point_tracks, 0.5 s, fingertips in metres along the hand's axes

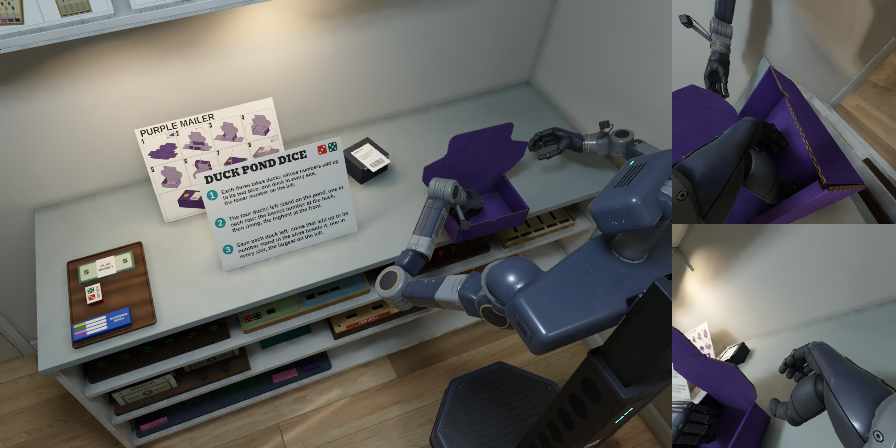R 631 -230 1675, -86 50 15, -35 -76 55, 39, tips 15 20 124, 21 74 125, 4 74 125, -12 75 122, -27 77 110. L 394 -28 1652, -5 41 91, -94 30 -18, 50, tips 15 -14 124, 21 -79 125, 4 -79 125, -13 -80 121, -27 -81 110. Base. Camera 1290, -1 -64 -77
0: (571.2, 129.6, 1.657)
1: (541.3, 156.1, 1.658)
2: (530.8, 143.2, 1.691)
3 thumb: (0.015, 0.020, 0.124)
4 index: (0.021, 0.074, 0.125)
5 middle: (0.004, 0.074, 0.125)
6 ring: (-0.012, 0.075, 0.122)
7 little: (-0.027, 0.077, 0.110)
10: (473.2, 196.6, 1.543)
11: (452.2, 217.4, 1.646)
12: (472.3, 210.8, 1.659)
13 thumb: (0.015, -0.014, 0.124)
14 index: (0.021, -0.079, 0.125)
15 middle: (0.004, -0.079, 0.125)
16 ring: (-0.013, -0.080, 0.121)
17 little: (-0.027, -0.081, 0.110)
base: (0.000, 0.000, 0.000)

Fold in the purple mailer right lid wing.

0: (559.3, 135.2, 1.683)
1: (524.8, 152.7, 1.679)
2: (518.1, 140.2, 1.717)
10: (467.6, 192.7, 1.570)
11: (450.6, 220.3, 1.660)
12: (470.6, 213.8, 1.674)
13 thumb: (0.015, -0.015, 0.124)
15 middle: (0.004, -0.078, 0.126)
16 ring: (-0.013, -0.079, 0.121)
